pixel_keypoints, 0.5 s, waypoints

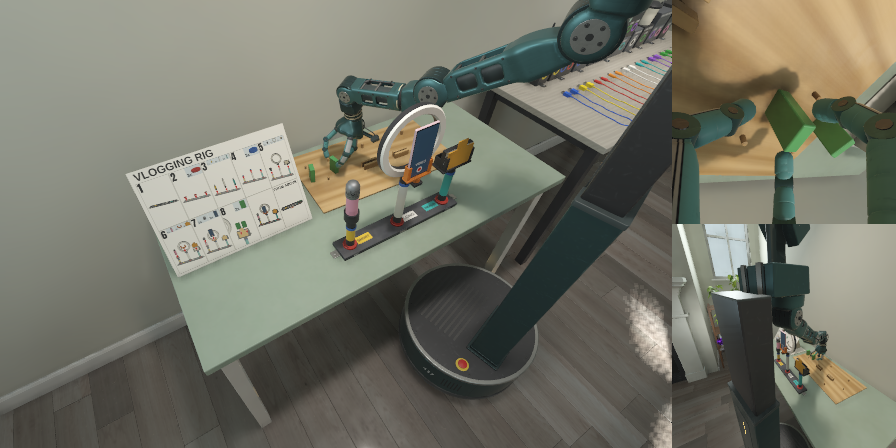R 4 -226 1240, -37 80 48, -69 10 -71, 56, tips 0 -36 153, 32 18 153, -32 18 153. Base. Camera 846, 0 -65 -76

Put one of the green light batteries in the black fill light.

R514353500506402494494401507t500514498i486492497m514492497 B500500500
